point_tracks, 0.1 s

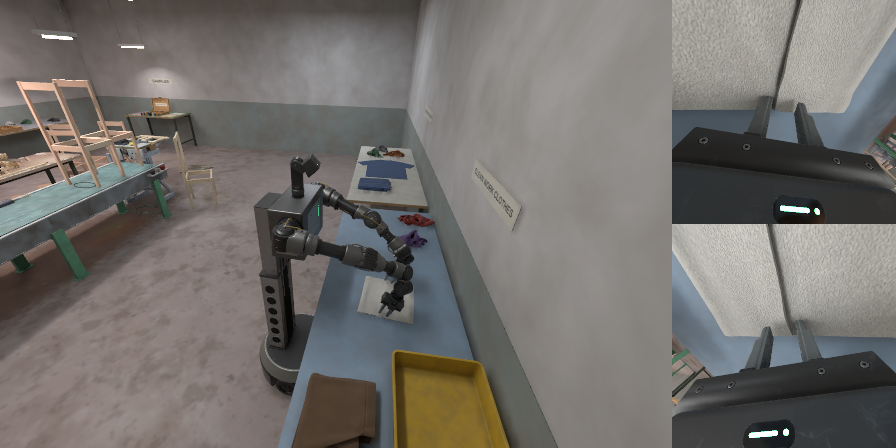R 256 471 1490, -36 76 54, 90 44 -1, 33. L 324 342 1714, -36 75 55, -90 -44 1, 32. Base. Camera 1180, 2 -86 -50
0: (393.8, 297.7, 1.425)
1: (378.6, 309.3, 1.491)
2: (387.6, 313.7, 1.490)
10: (397.4, 265.8, 1.648)
11: (384.1, 277.0, 1.714)
12: (391.8, 280.8, 1.713)
base: (0.000, 0.000, 0.000)

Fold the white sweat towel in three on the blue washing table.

0: (394.9, 296.1, 1.418)
1: (380.5, 308.5, 1.484)
2: (389.7, 312.6, 1.482)
10: (398.3, 264.2, 1.641)
11: (385.7, 276.2, 1.708)
12: (393.7, 279.7, 1.706)
